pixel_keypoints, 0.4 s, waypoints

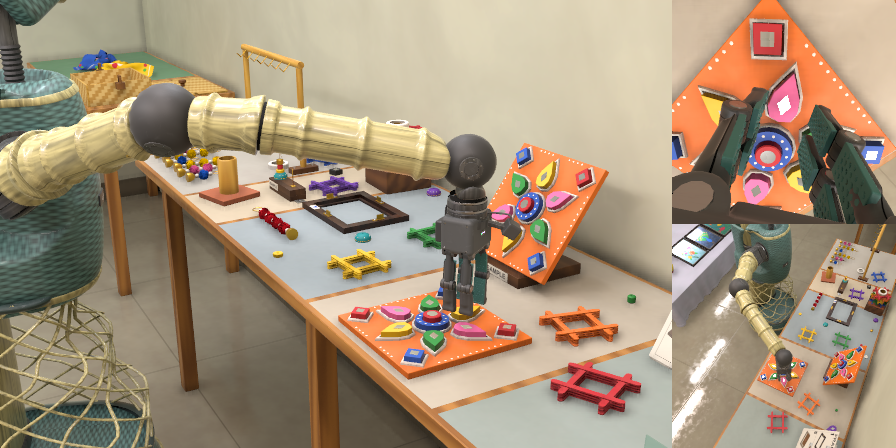R 213 120 1447, 3 94 33, -55 29 -78, 40. Base. Camera 1487, -3 -94 -34

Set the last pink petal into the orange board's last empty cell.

R630458487641547499614578476 B500500500
